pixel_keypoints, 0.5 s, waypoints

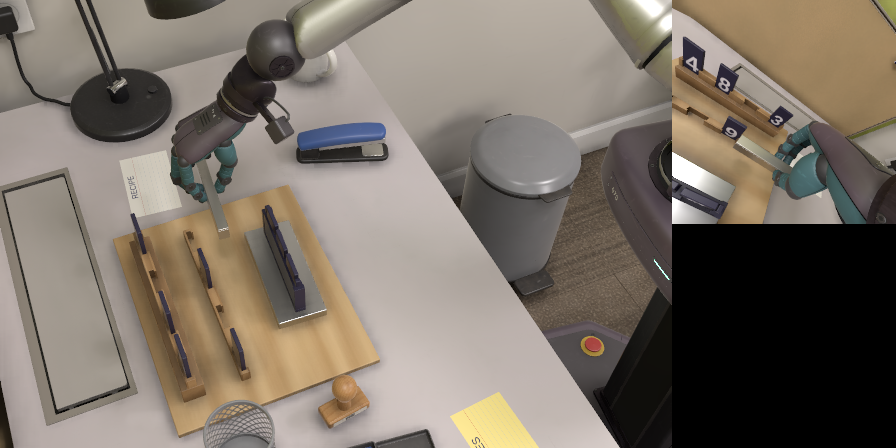R -180 -51 1203, -1 63 78, -94 25 -22, 10, tips 15 33 124, 23 58 126, 6 58 125, -10 43 56, -22 42 51. Base. Camera 1006, 1 -63 -78

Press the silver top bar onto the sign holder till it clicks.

R433388428446478433431484435t501512496i499492497m500495498r500500500l501499501 B500500500
